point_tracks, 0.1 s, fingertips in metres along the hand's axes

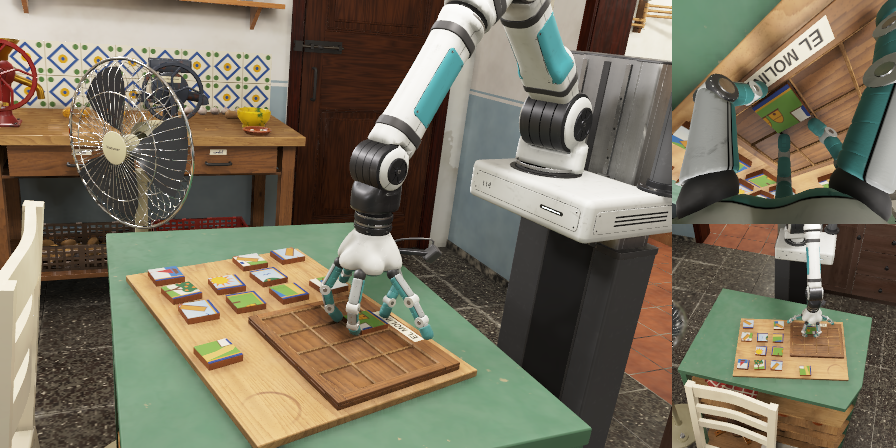R 45 149 1004, -8 94 32, -83 12 -55, 67, tips 0 -43 147, 112 -36 129, 24 33 147, -24 33 147, -112 -36 129. Base. Camera 500, 8 -94 -32
0: (369.6, 246.0, 0.966)
1: (383.4, 309.1, 1.028)
2: (340.7, 319.8, 0.981)
3 thumb: (0.000, -0.043, 0.147)
4 index: (0.112, -0.036, 0.129)
5 middle: (0.024, 0.033, 0.147)
6 ring: (-0.024, 0.033, 0.147)
7 little: (-0.112, -0.036, 0.129)
base: (0.000, 0.000, 0.000)

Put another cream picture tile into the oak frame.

0: (370.3, 242.1, 0.963)
1: (384.1, 305.6, 1.025)
2: (341.2, 316.2, 0.978)
3 thumb: (0.000, -0.043, 0.146)
4 index: (0.112, -0.037, 0.129)
5 middle: (0.024, 0.034, 0.147)
6 ring: (-0.024, 0.034, 0.147)
7 little: (-0.112, -0.037, 0.129)
